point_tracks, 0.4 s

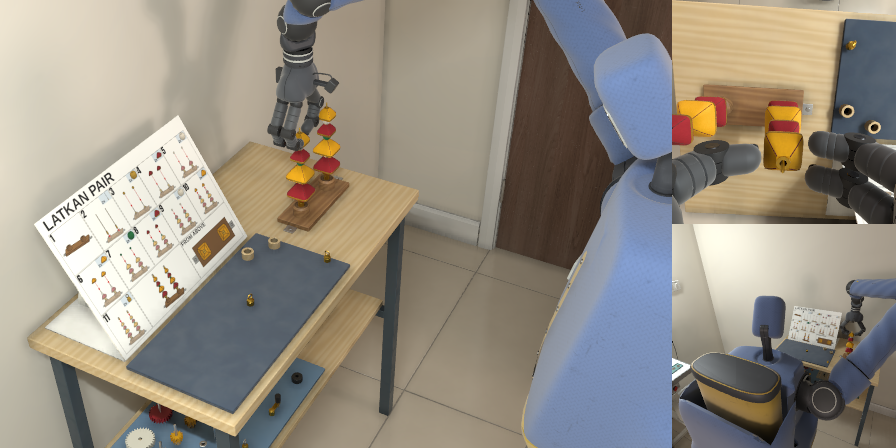R -76 -179 1865, -1 80 60, -46 53 -71, 36, tips 0 -30 159, 15 29 160, -15 29 160. Base. Camera 1945, 1 -80 -60
0: (297.7, 86.5, 1.794)
1: (305.1, 131.6, 1.885)
2: (292.0, 143.9, 1.845)
3: (0.000, -0.030, 0.159)
4: (0.015, 0.029, 0.160)
5: (-0.015, 0.029, 0.160)
base: (0.000, 0.000, 0.000)

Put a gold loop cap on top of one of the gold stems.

0: (302.8, 68.8, 1.755)
1: (308.5, 117.2, 1.841)
2: (298.4, 126.4, 1.811)
3: (0.000, -0.022, 0.159)
4: (0.015, 0.024, 0.160)
5: (-0.015, 0.019, 0.160)
